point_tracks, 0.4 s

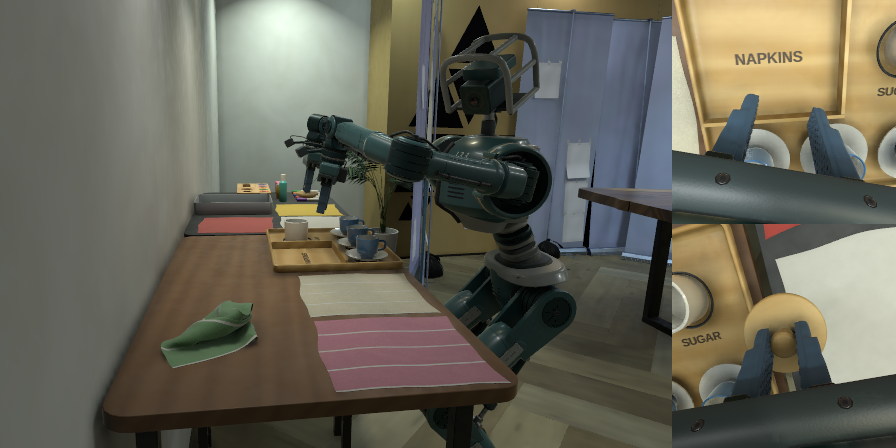R -95 -118 1689, -20 96 18, -17 -22 96, 20. L -36 -45 1364, -22 95 24, 10 -22 97, 44. Base. Camera 1185, 2 -98 -21
0: (312.9, 150.6, 1.667)
1: (306.7, 187.9, 1.669)
2: (305.2, 186.0, 1.708)
10: (331.1, 161.6, 1.336)
11: (322.7, 203.7, 1.395)
12: (319.8, 208.2, 1.333)
base: (0.000, 0.000, 0.000)

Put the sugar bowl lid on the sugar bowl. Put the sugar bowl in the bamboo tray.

0: (310.8, 153.5, 1.619)
1: (304.2, 191.4, 1.630)
2: (303.4, 190.4, 1.650)
10: (334.1, 163.6, 1.256)
11: (329.2, 209.4, 1.312)
12: (331.2, 214.5, 1.250)
